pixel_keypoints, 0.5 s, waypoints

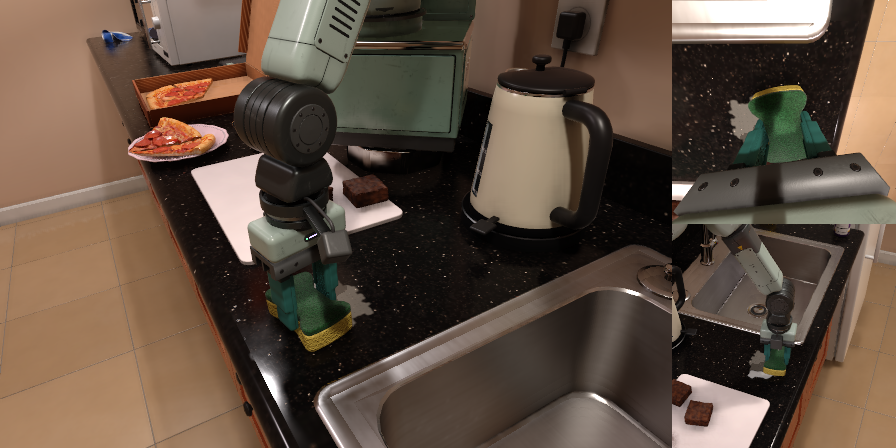R -34 95 557, 6 85 52, -78 36 -51, 44. Camera 391, -5 -85 -52

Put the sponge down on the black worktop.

R468455589495565575457594583
